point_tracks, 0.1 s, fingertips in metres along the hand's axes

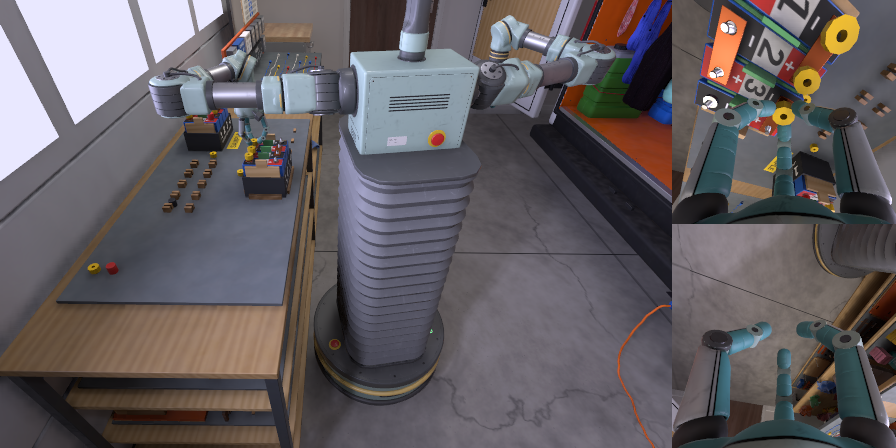R 548 -441 1319, -1 77 64, -98 -12 13, 34, tips 0 -25 146, 22 12 147, -22 12 147. L -282 -288 1228, -1 77 64, -49 55 -67, 21, tips 0 19 146, 16 -10 146, -16 -9 146. Base. Camera 729, 1 -77 -64
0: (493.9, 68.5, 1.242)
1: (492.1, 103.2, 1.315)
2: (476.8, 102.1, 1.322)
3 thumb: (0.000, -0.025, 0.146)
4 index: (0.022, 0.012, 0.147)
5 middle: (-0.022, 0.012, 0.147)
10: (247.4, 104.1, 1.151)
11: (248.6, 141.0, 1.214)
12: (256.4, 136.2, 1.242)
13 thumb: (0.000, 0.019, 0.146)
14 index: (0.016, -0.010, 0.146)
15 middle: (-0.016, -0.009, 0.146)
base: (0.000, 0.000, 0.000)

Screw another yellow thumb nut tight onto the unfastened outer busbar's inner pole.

0: (494.0, 68.5, 1.242)
1: (492.2, 103.3, 1.315)
2: (476.8, 102.2, 1.322)
4 index: (0.022, 0.013, 0.147)
5 middle: (-0.022, 0.013, 0.147)
10: (247.4, 104.1, 1.151)
11: (248.7, 139.2, 1.224)
12: (256.4, 138.0, 1.232)
13 thumb: (0.000, 0.014, 0.144)
14 index: (0.009, -0.006, 0.143)
15 middle: (-0.007, -0.004, 0.143)
